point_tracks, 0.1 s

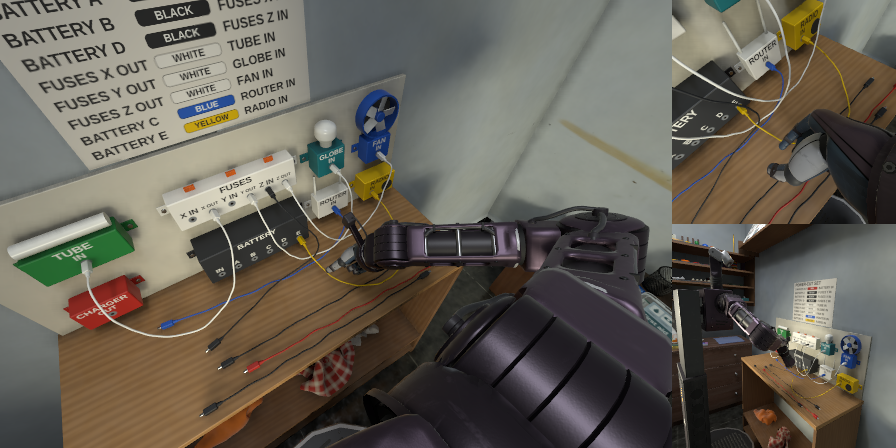R -4 91 662, -74 49 46, 41 -22 89, 12, tips 13 22 105, 13 57 105, 5 37 62, -9 34 55, -18 33 50. Base. Head -37 50. Camera 1499, 0 -64 -77
0: (377.8, 239.2, 0.607)
1: (330.1, 267.5, 0.647)
2: (336.2, 262.4, 0.676)
3: (0.013, 0.022, 0.105)
4: (0.013, 0.057, 0.105)
5: (0.005, 0.037, 0.062)
6: (-0.009, 0.034, 0.055)
7: (-0.018, 0.033, 0.050)
base: (0.000, 0.000, 0.000)
head: (-0.648, 0.880)

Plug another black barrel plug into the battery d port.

0: (378.5, 239.0, 0.607)
1: (330.8, 267.3, 0.648)
2: (336.9, 262.2, 0.677)
3: (0.012, 0.022, 0.105)
4: (0.012, 0.057, 0.105)
5: (0.005, 0.037, 0.063)
6: (-0.009, 0.034, 0.056)
7: (-0.018, 0.033, 0.049)
base: (0.001, 0.007, 0.000)
